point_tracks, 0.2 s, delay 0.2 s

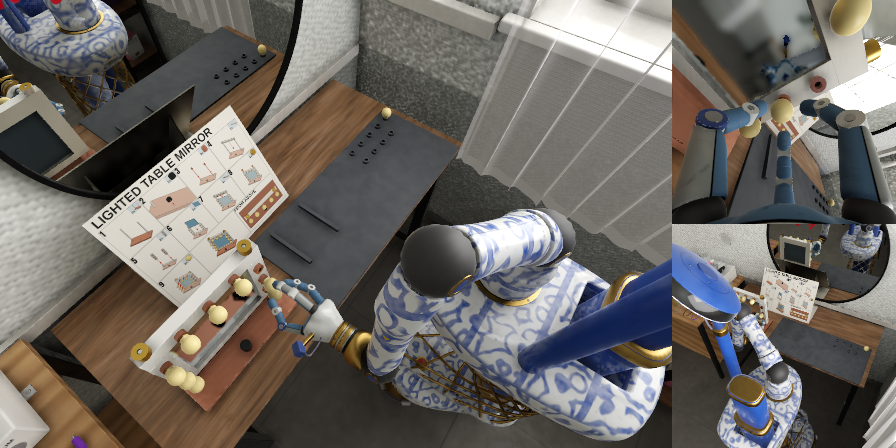R -118 145 799, -81 -50 29, 50 -86 -7, 43, tips 0 -30 146, 25 15 147, -25 15 147. Base. Camera 905, 0 -51 -86
0: (324.9, 323.1, 0.764)
1: (272.5, 303.0, 0.801)
2: (286.9, 278.2, 0.797)
3: (0.000, -0.030, 0.146)
4: (0.025, 0.015, 0.147)
5: (-0.025, 0.015, 0.147)
base: (0.000, 0.000, 0.000)

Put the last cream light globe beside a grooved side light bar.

0: (338.9, 318.0, 0.749)
1: (291.5, 289.6, 0.801)
2: (308.6, 268.4, 0.798)
3: (0.000, -0.028, 0.147)
4: (0.024, 0.014, 0.147)
5: (-0.024, 0.014, 0.147)
